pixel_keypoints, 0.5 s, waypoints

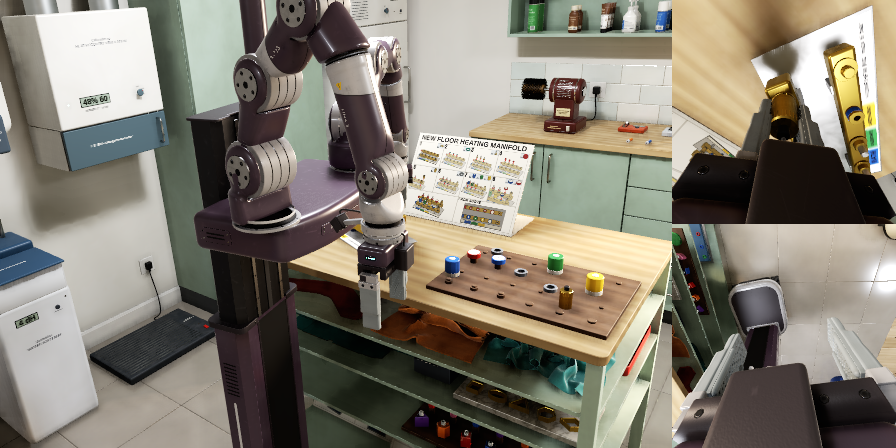R 82 135 975, 6 93 37, -48 35 -81, 94. L 193 -64 1844, 6 93 37, -100 2 10, 29. Base. Camera 759, -6 -93 -37

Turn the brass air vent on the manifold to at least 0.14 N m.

R546521500 L559413500550470498571467502 B500500500
